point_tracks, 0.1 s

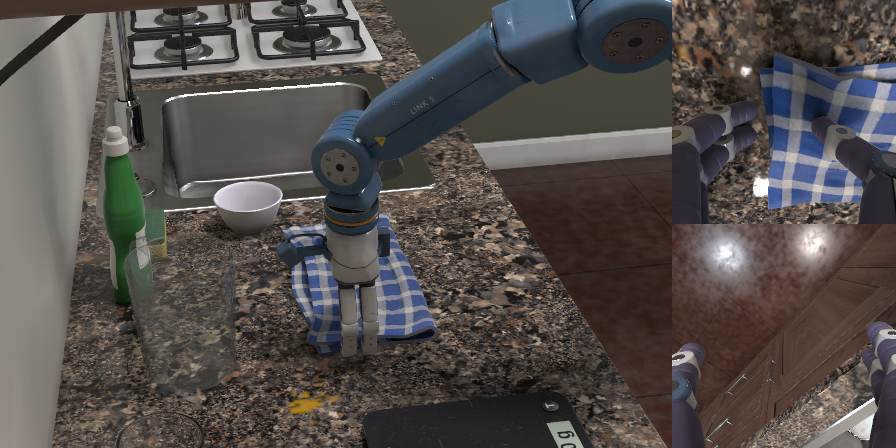R 376 -301 1847, 3 89 46, -60 39 -70, 126, tips 0 -75 146, 12 74 147, -12 74 147. L 19 122 1303, 2 85 53, -15 -53 84, 44, tips 0 31 145, 12 -30 146, -12 -30 147. Camera 733, -3 -89 -46
0: (568.1, -32.0, 1.791)
1: (583.0, 28.4, 1.898)
2: (542.5, 52.6, 1.795)
3: (0.000, -0.075, 0.146)
4: (0.012, 0.074, 0.147)
5: (-0.012, 0.074, 0.147)
10: (350.8, 241.6, 1.239)
11: (347.4, 311.5, 1.330)
12: (356.3, 345.0, 1.276)
13: (0.000, 0.031, 0.145)
14: (0.012, -0.030, 0.146)
15: (-0.012, -0.030, 0.147)

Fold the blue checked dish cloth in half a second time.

0: (568.2, -32.0, 1.791)
1: (583.0, 28.3, 1.898)
2: (542.5, 52.5, 1.795)
10: (351.8, 243.8, 1.236)
11: (346.9, 311.9, 1.329)
12: (357.5, 346.3, 1.276)
13: (0.000, 0.032, 0.145)
